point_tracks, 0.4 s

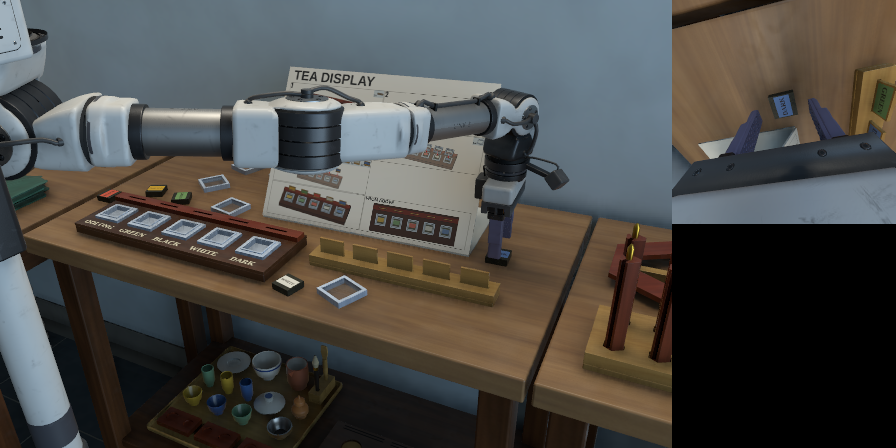R 276 28 1093, 4 89 46, -44 43 -79, 66. Base. Camera 1377, -4 -89 -46
0: (504.7, 173.8, 1.037)
1: (504.9, 228.4, 1.126)
2: (492.7, 251.3, 1.059)
base: (0.000, 0.000, 0.000)

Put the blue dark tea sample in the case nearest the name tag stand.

0: (504.2, 183.0, 1.045)
1: (502.9, 239.0, 1.126)
2: (493.9, 256.9, 1.074)
